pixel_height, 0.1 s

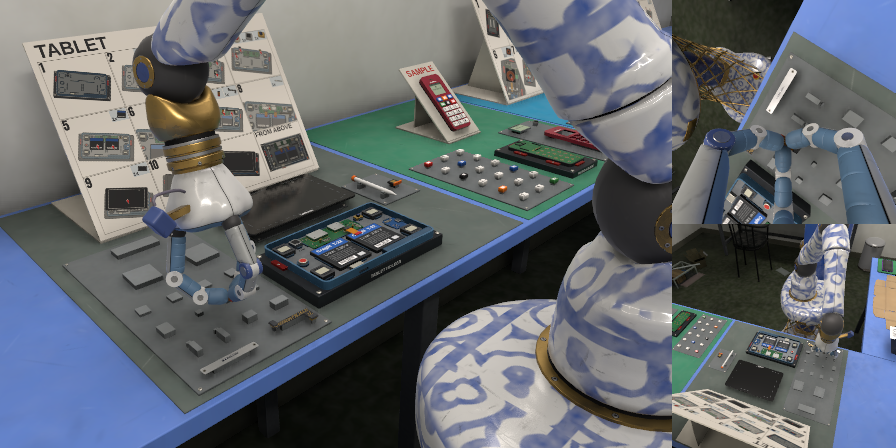R -115 374 565, 20 95 -23, -66 31 69, 5, tips 0 -9 131, 10 5 132, -10 5 132. Base. Camera 419, 0 45 89, 100 1 0

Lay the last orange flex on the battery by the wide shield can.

R260278046500500500497t500501500i498500499m502500499 B500500500
